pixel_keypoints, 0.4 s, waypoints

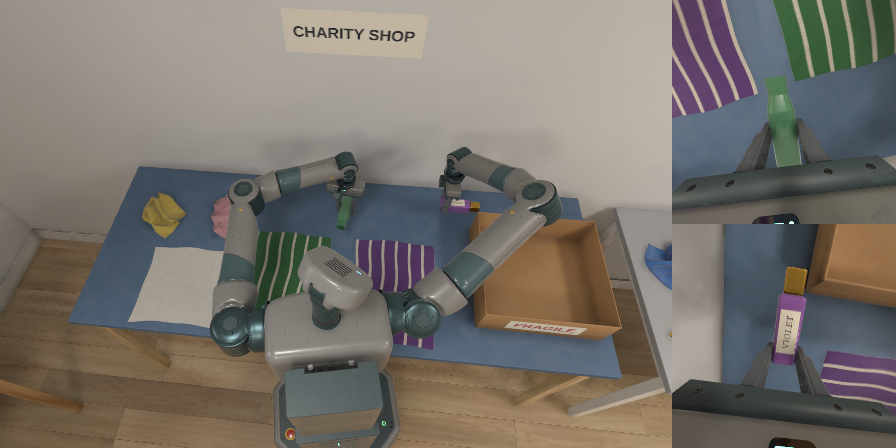R 414 -74 1590, 2 53 85, -10 85 -52, 40. L 37 -57 1588, 2 53 85, -97 -19 14, 45. Base. Camera 2245, -2 -53 -85

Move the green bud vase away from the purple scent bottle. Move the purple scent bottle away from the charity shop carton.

R616428470609450470610466473 L509435470502463472516467472
